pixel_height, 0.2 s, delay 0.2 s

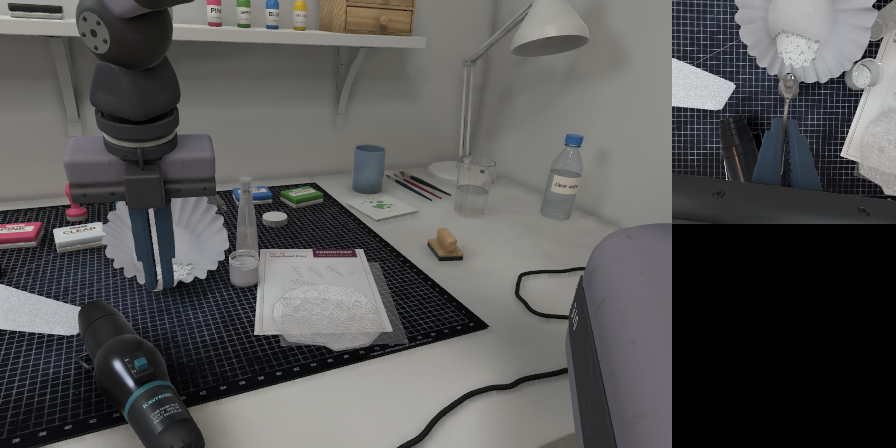R -187 280 475, -7 97 22, 95 0 30, 6. Camera 356, 2 40 92, 100 -5 0

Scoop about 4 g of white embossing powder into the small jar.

R158274069480500495494
